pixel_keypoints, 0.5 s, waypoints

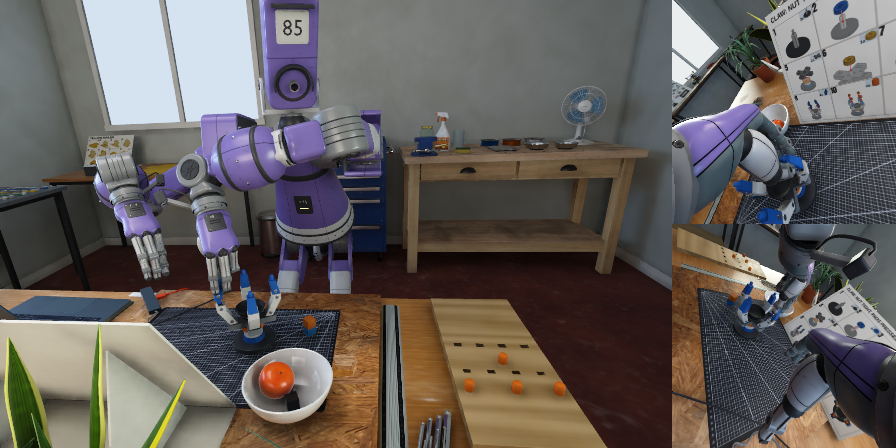R -394 85 778, 4 95 32, 63 22 -74, 96, tips 15 -12 123, 21 106 124, 4 106 125, -13 107 122. L -225 116 688, 3 94 34, -49 -28 82, 9, tips 15 -32 124, 25 -57 126, 6 -56 125, -10 -44 56. Base. Camera 479, -4 -95 -32

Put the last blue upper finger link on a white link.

R308478500t500500500i500500500m500500500r500500500 L373501501383584496385591507t503491498i498508497m500503499r500500500 B500500500
